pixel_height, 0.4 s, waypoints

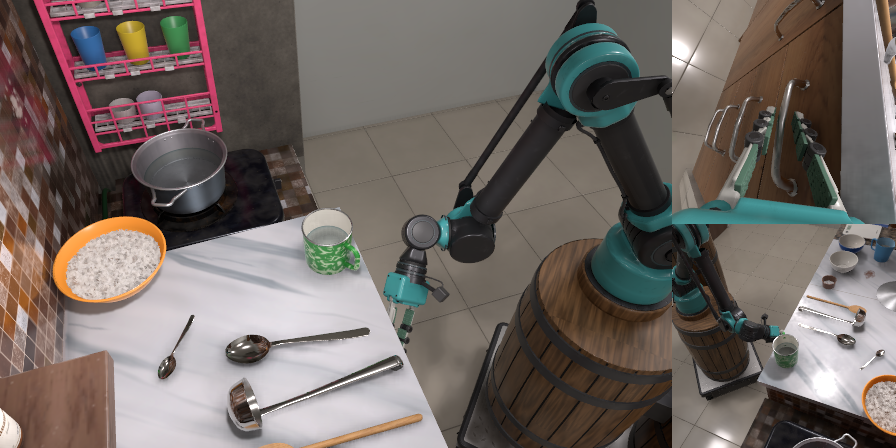R 108 960 516, -25 61 -75, -76 -60 -24, 26. Camera 1000, 0 74 67, 100 1 0

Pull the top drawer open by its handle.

R390352041500500500474
